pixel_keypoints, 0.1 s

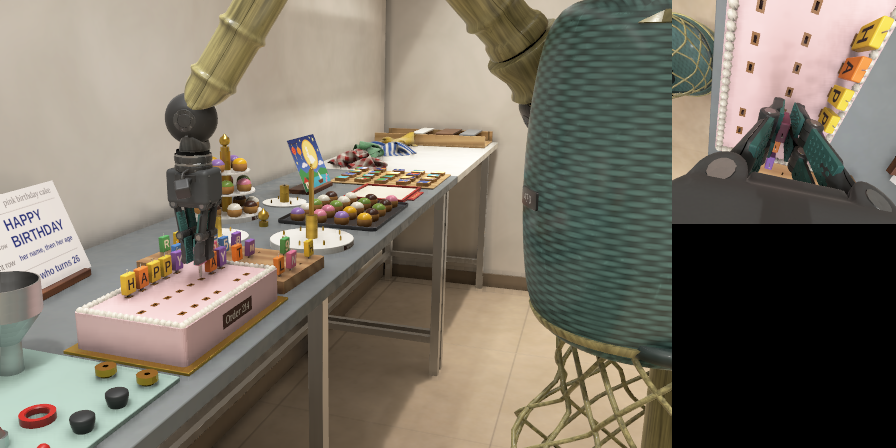R -242 48 1196, 0 97 24, -94 -9 34, 11. Base. Camera 447, 0 -97 -23

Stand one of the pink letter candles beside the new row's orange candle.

R360450503368550505358549502 B500500500
